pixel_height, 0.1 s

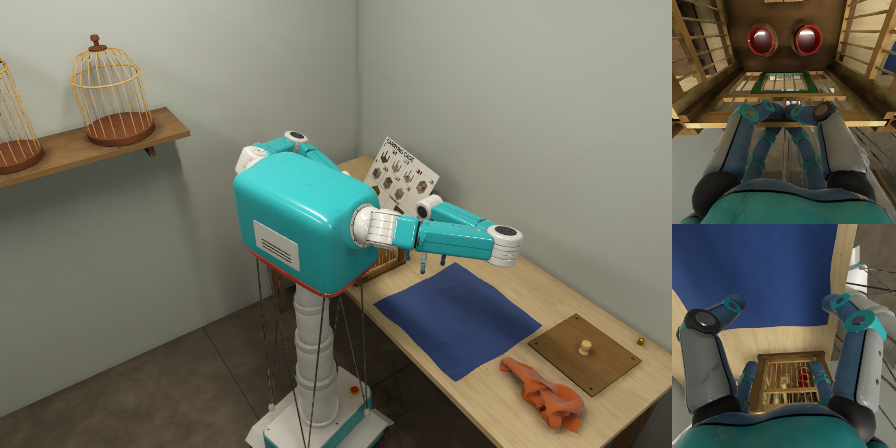R 276 1118 1318, 1 100 0, -96 1 28, 100, tips 0 -57 123, 56 0 123, 0 56 123, -56 0 123. L -8 1161 1552, 0 100 0, 97 0 -22, 8, tips 0 11 122, 10 0 122, 0 -11 122, -10 0 122. Base. Camera 1353, -1 59 81, 100 2 0

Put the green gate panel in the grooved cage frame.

R424259235500500500501t500500500i500500500m500500500r500500500 L340230188500500500492t501488493i479501485m503519488r517501490 B500500500
